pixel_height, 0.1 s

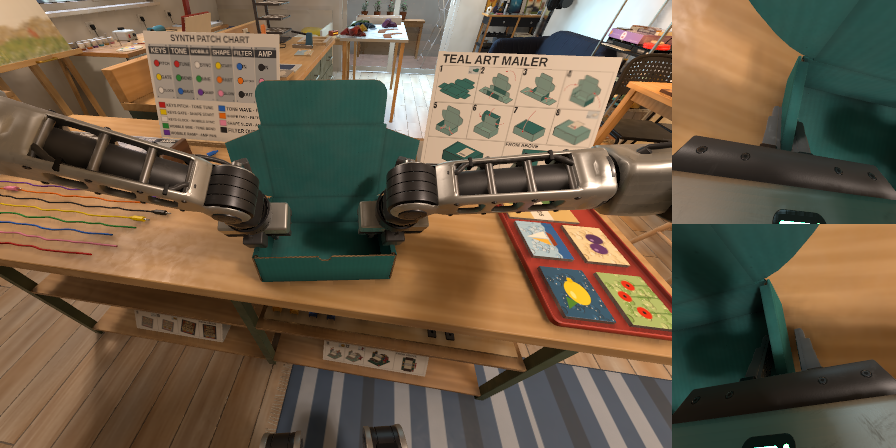R 93 379 358, -2 88 48, 100 1 3, 30. L -136 378 352, -2 87 49, 100 0 3, 9. Base. Head -3 45. Camera 400, 0 70 71, 100 0 0

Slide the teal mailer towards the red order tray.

R380234016502501499500 L270233021502500500491 B500500500
